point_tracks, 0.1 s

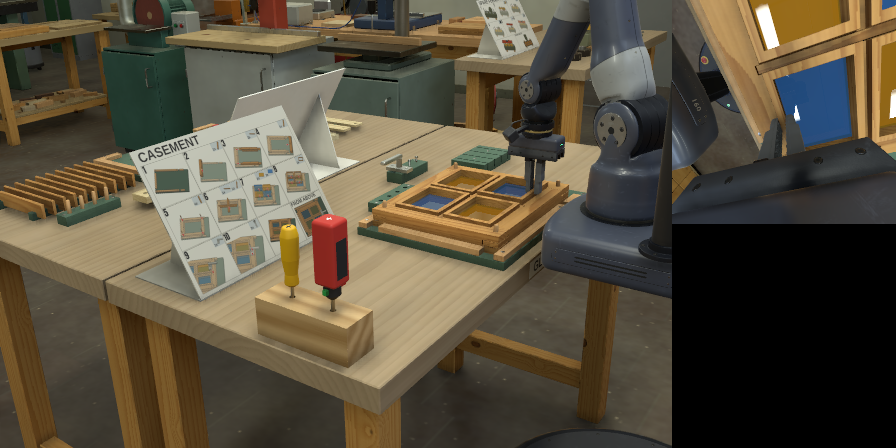R 439 -81 1659, 4 93 37, -79 -20 58, 9. Base. Camera 642, -4 -93 -38
0: (536.0, 133.9, 1.615)
1: (539.0, 187.6, 1.651)
2: (526.7, 185.4, 1.668)
base: (0.000, 0.000, 0.000)

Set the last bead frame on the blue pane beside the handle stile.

0: (536.4, 134.2, 1.615)
1: (537.3, 187.5, 1.654)
2: (528.8, 186.0, 1.665)
